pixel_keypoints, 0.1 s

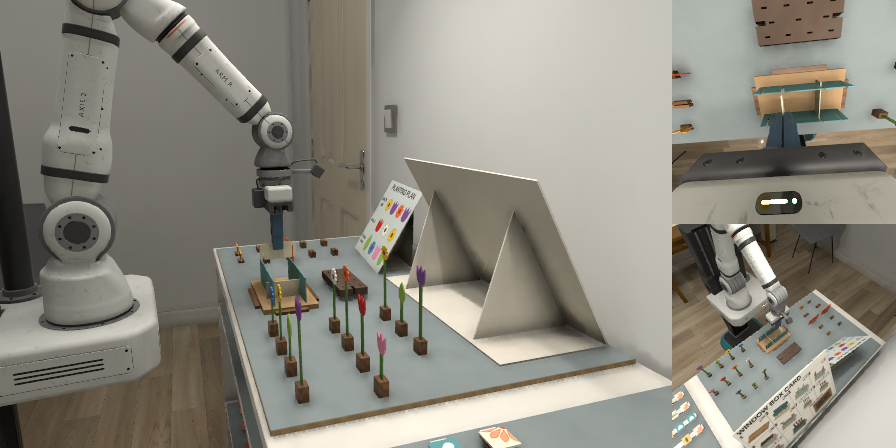R -119 39 1011, 2 98 21, 30 19 -94, 1. Camera 359, -1 -98 -21

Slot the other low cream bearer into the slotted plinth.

R438443499441529496442532501
